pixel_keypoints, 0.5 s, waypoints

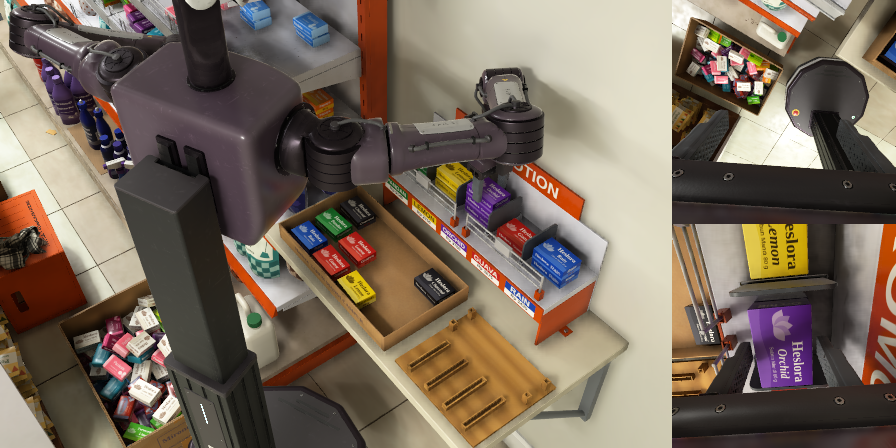R 348 -79 1732, 5 70 71, 82 -43 37, 65. L -326 -153 1818, 5 70 72, 86 34 -39, 110. Base. Camera 2240, -5 -70 -72

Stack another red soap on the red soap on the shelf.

R646368486628443487655418487 L354343500
